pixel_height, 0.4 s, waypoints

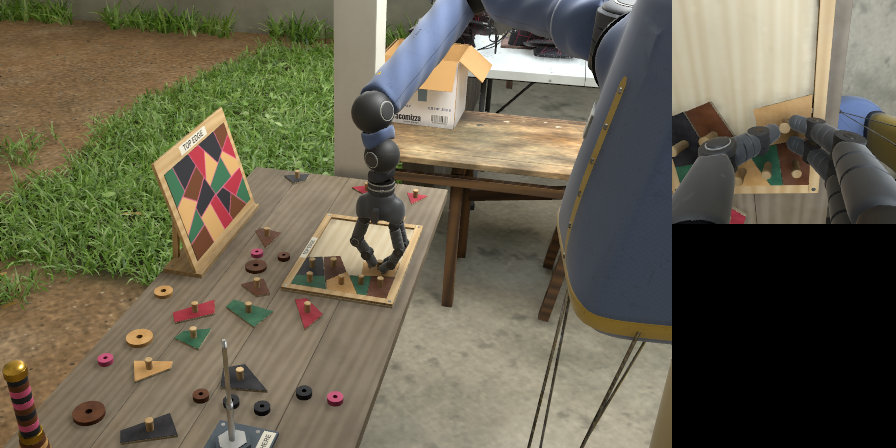R 98 927 1523, 0 100 0, 94 0 -34, 9, tips 0 -16 176, 15 15 178, -15 15 178. Base. Camera 966, 0 48 88, 100 0 0

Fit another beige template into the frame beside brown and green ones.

R379261037500501500499t500501499i500498500m500501500 B500500500
